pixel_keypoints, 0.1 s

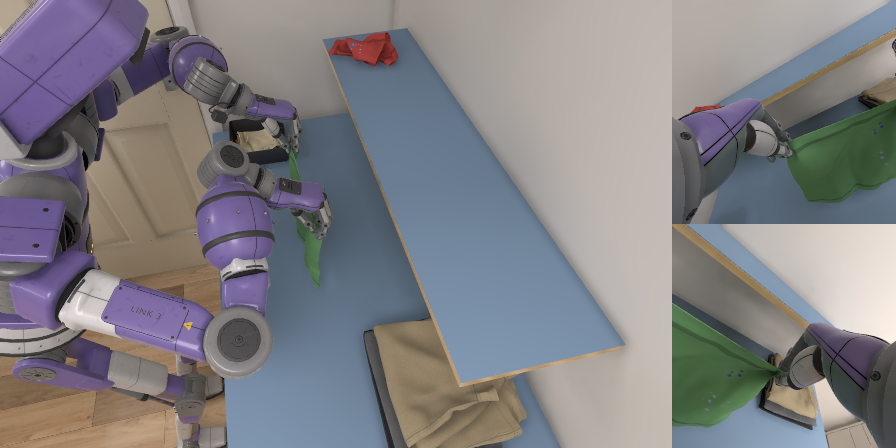R -36 2 855, 27 67 69, 96 -22 -16, 0, tips 14 39 125, 20 49 125, 4 47 126, -13 47 121. L -102 -170 969, 23 68 70, -94 35 -3, 0, tips 16 -44 125, 23 -55 127, 3 -49 127, -13 -47 122. Base. Camera 1700, -3 -65 -76

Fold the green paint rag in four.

R462434505476504503486502502t503519493i500490496m500496497r500500500 L435311488448383492457378492t500481494i498512495m501507496r500499500 B500500500
